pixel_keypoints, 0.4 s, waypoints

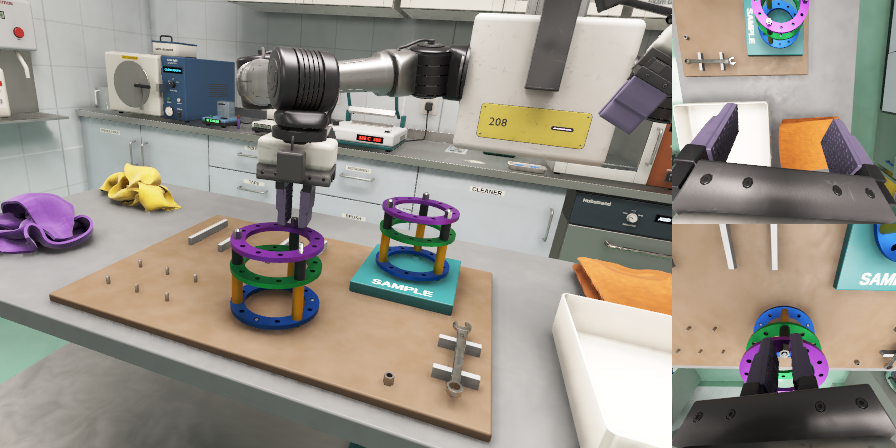R -56 -13 571, -9 93 35, 99 13 -10, 17. L 350 -134 518, -47 73 50, 51 -24 83, 94. Camera 317, 8 -94 -34

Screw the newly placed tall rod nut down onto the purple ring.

R463351500447482500471487500 L862196500
